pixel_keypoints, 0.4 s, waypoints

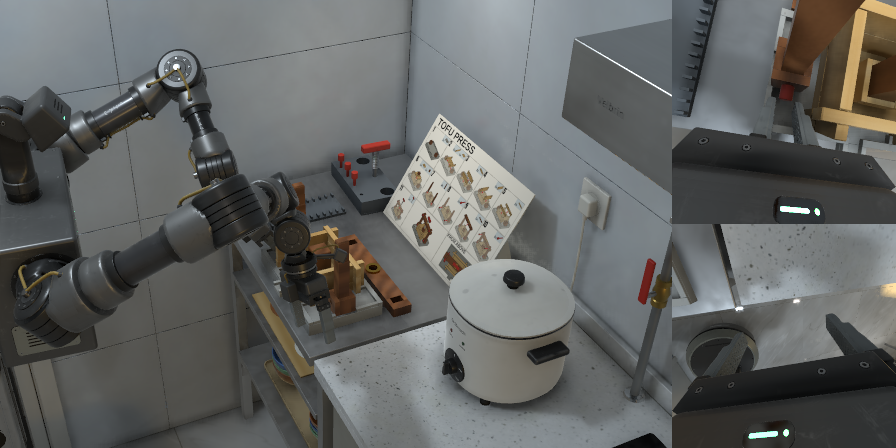R -43 208 1785, 20 93 32, 52 18 -84, 110. L -142 53 2149, 50 56 66, 40 52 -75, 24. Base. Camera 1316, 0 -83 -56

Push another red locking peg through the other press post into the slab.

R465572500 L395462480430512478426495479 B500500500
